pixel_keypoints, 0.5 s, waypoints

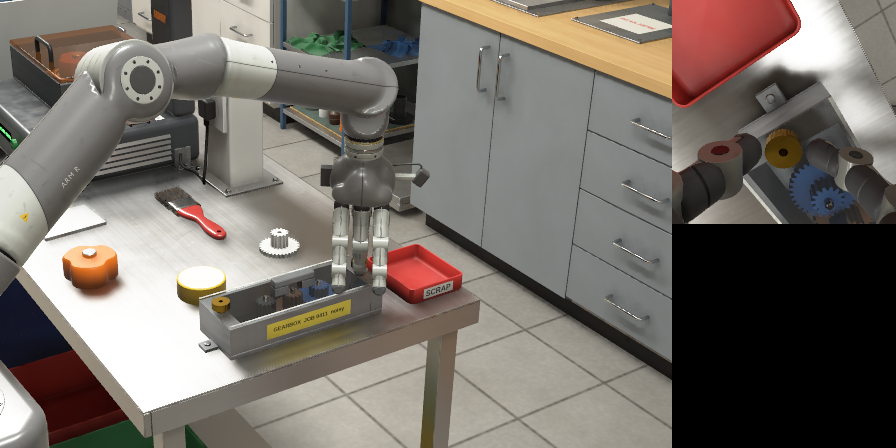R 38 49 1784, -2 90 45, -4 44 -90, 31, tips 0 -28 176, 30 124 157, 0 26 178, -30 124 157. Camera 919, 2 -90 -44

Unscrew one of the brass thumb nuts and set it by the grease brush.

R526442500528535498518554502t500500500i500500500m500500500r500500500
